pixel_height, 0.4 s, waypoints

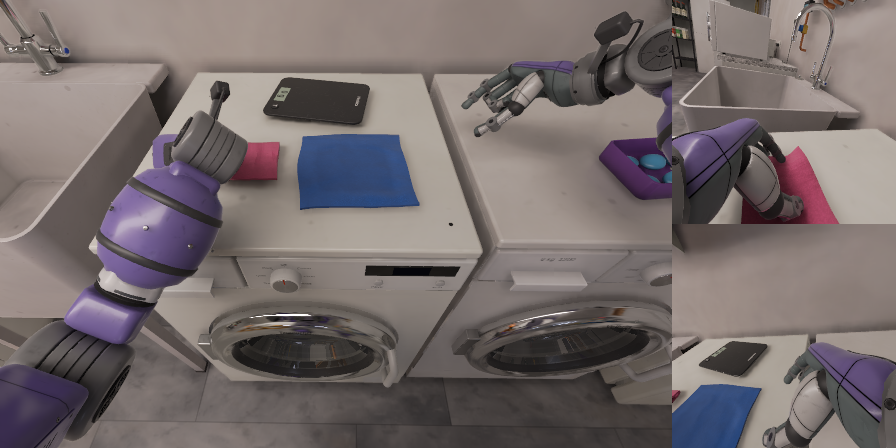R 231 284 466, -69 72 1, 3 2 100, 43, tips 15 7 124, 15 87 125, 6 44 74, -10 41 66. L -254 369 467, 3 72 70, 100 0 -4, 31, tips 17 -15 124, 16 -79 125, 6 -44 75, -10 -40 66. Camera 386, 0 77 63, 100 0 0

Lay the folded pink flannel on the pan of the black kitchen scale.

R475114102500500500501t500500500i500501500m500500500r500500500 L202156014499502500492t498495500i499506500m500501499r500500500
